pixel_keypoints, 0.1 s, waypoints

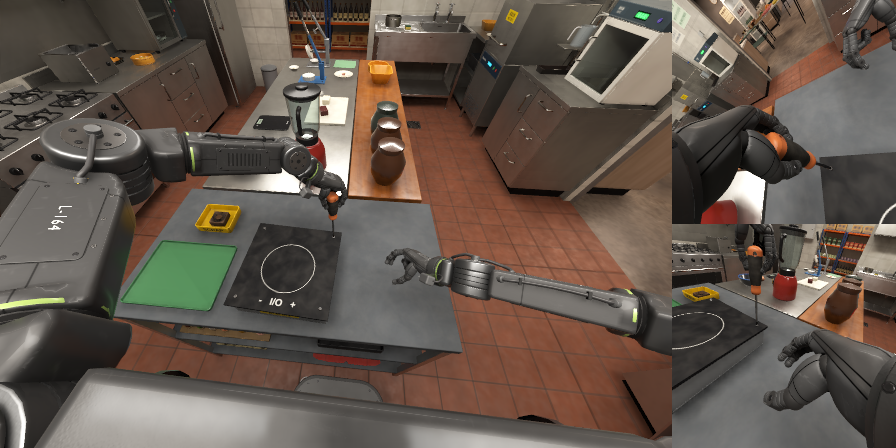R 153 127 602, -52 57 64, -11 -78 61, 44, tips 13 11 105, 20 68 105, 6 68 105, -8 34 55, -18 33 50. L -9 -58 647, -3 62 78, -93 27 -25, 25, tips 15 -19 104, 20 -57 105, 5 -57 105, -9 -36 47, -18 -35 43. Base. Head 6 52. Camera 723, 0 -62 -78

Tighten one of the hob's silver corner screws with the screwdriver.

R590536500560588496553551504t499500500i500500500r500500499l500500500 L496420500491470509501469492t500480494i499509498m500509497r500500500l501501501 B500499500
